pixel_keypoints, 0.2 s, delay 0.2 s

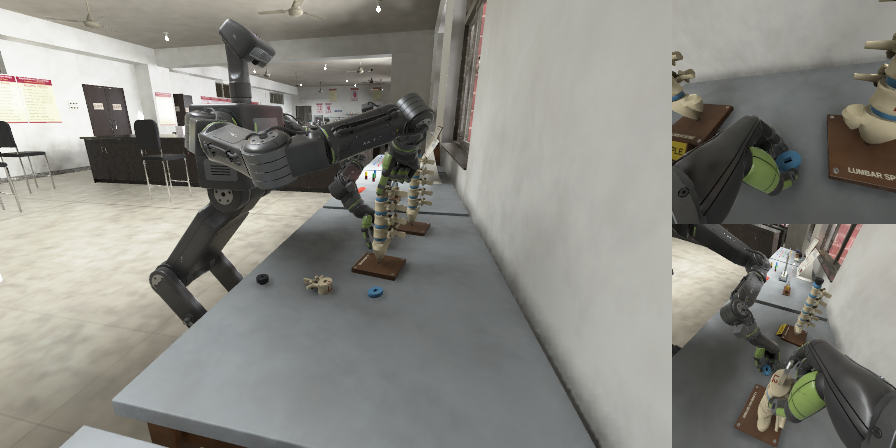R 123 -92 810, -32 83 45, 42 -30 86, 26, tips 15 18 124, 15 74 125, 7 45 63, -10 42 56, -22 42 51. L 132 66 1002, 5 98 -16, -100 4 -9, 16, tips 16 -24 124, 15 -66 125, 6 -44 73, -10 -40 65, -21 -39 59. Base. Camera 391, -1 -95 -31

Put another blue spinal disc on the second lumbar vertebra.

R566379500545448504549443496t500499500i500501500m500500500r499500501l500500500 L539462492538518492544518491t500490498i500509498m501500496r500500496l501499496 B500500500
